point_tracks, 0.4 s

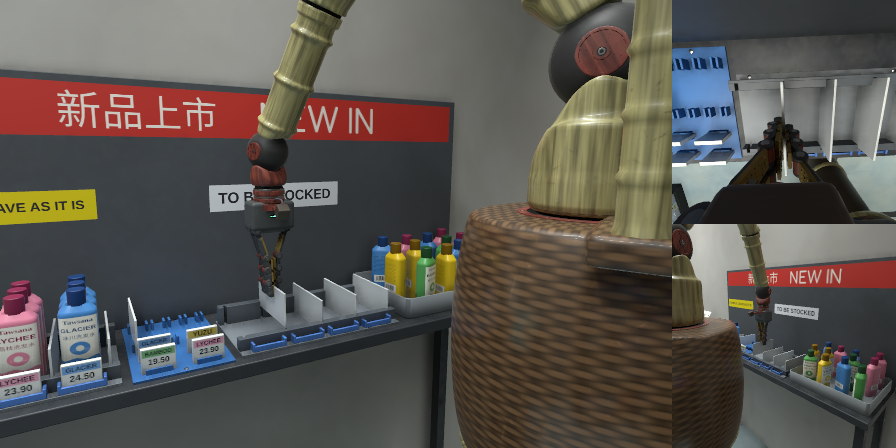R -135 129 935, 0 99 16, 87 -8 48, 3. Base. Camera 368, 0 -99 -16
0: (268.9, 228.1, 0.916)
1: (265.3, 285.5, 0.929)
2: (275.5, 283.9, 0.940)
base: (0.000, 0.000, 0.000)

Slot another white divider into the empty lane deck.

0: (269.2, 233.3, 0.917)
1: (266.1, 290.4, 0.932)
2: (275.1, 288.9, 0.941)
